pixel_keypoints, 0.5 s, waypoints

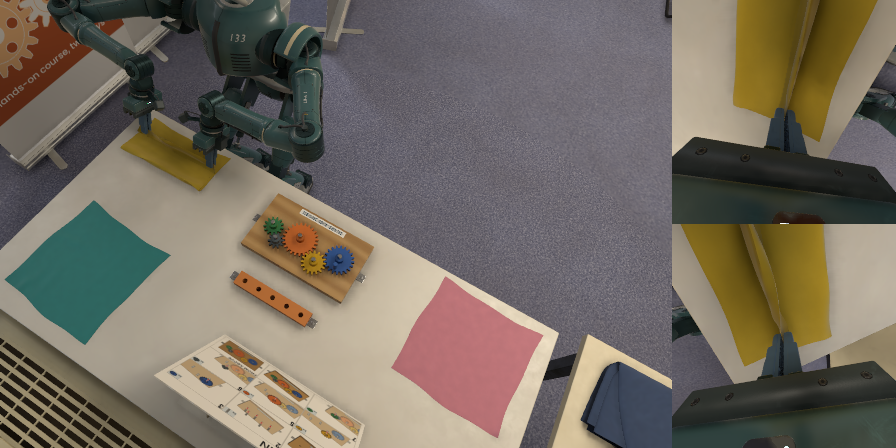R -600 -301 1353, -23 67 71, -46 57 -68, 3. L -383 -189 1315, -23 66 72, 45 -58 68, 3. Base. Camera 1955, 6 -43 -90

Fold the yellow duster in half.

R309303501320345512307358495 L378356500383394511372410494 B500500500
